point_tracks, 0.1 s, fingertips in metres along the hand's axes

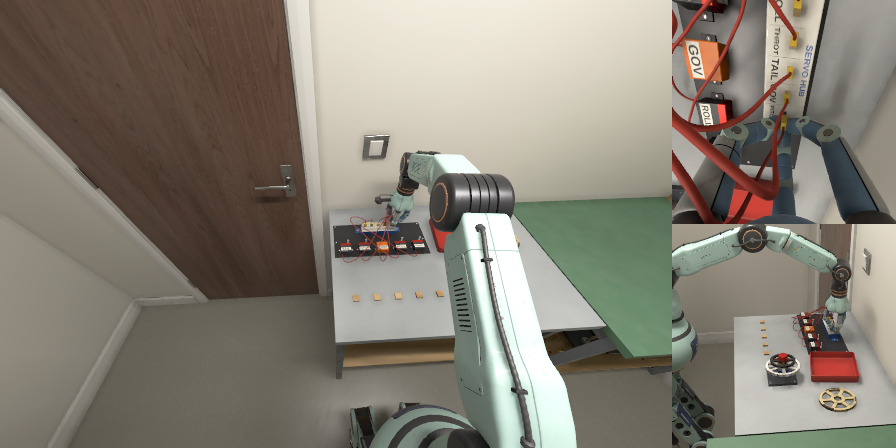R 228 -9 879, -6 70 71, 35 -65 67, 0, tips 0 -10 146, 5 6 145, -4 2 144. Base. Camera 688, 0 -68 -74
0: (401.6, 196.9, 0.793)
1: (392.7, 222.4, 0.872)
2: (393.6, 219.1, 0.886)
3 thumb: (0.000, -0.010, 0.146)
4 index: (0.005, 0.006, 0.145)
5 middle: (-0.004, 0.002, 0.144)
base: (0.000, 0.000, 0.000)

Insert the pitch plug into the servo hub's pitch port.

0: (401.0, 198.0, 0.797)
1: (392.1, 224.0, 0.874)
2: (393.3, 219.5, 0.892)
3 thumb: (0.000, 0.007, 0.137)
4 index: (-0.013, -0.007, 0.132)
5 middle: (0.012, -0.007, 0.132)
